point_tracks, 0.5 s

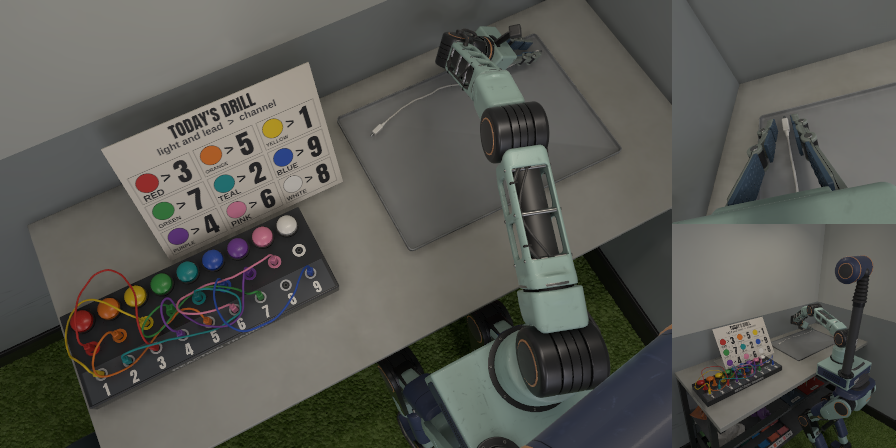R 465 -419 1363, 77 -19 61, 45 84 -31, 26. Base. Camera 1178, -1 -35 -94
0: (497.8, 50.0, 1.290)
1: (522.0, 42.7, 1.371)
2: (532.6, 56.8, 1.356)
base: (0.000, 0.000, 0.000)

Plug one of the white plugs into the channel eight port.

0: (500.8, 53.6, 1.311)
1: (524.5, 46.1, 1.391)
2: (535.0, 60.0, 1.377)
